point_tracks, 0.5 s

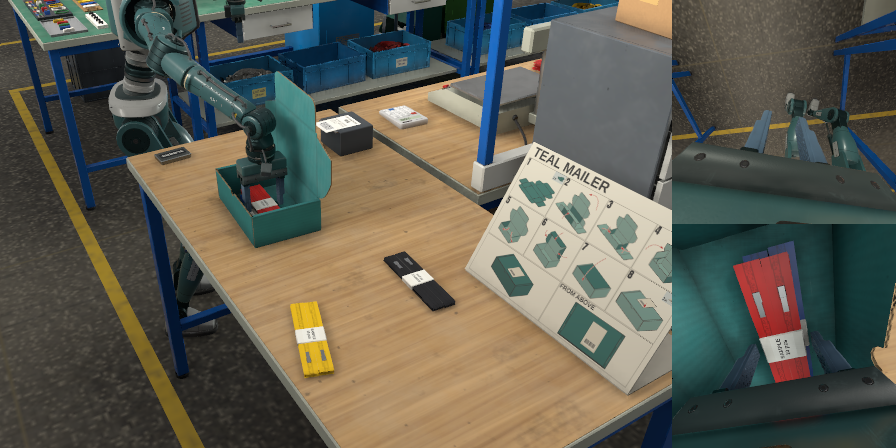R -175 -52 1632, 0 85 53, -89 24 -38, 73. L -346 -672 2411, 2 85 52, 18 51 -84, 35. Base. Camera 849, -1 -85 -53
0: (260.3, 157.4, 1.568)
1: (280.8, 197.2, 1.650)
2: (245.4, 205.9, 1.615)
10: (235.7, 2.5, 2.348)
11: (239.5, 38.7, 2.388)
12: (238.6, 34.5, 2.434)
base: (0.000, 0.000, 0.000)

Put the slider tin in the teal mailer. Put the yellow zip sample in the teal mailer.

0: (260.1, 150.4, 1.559)
1: (281.2, 190.7, 1.641)
2: (244.6, 199.6, 1.605)
10: (235.7, 2.5, 2.349)
11: (239.5, 38.7, 2.389)
12: (238.7, 34.5, 2.434)
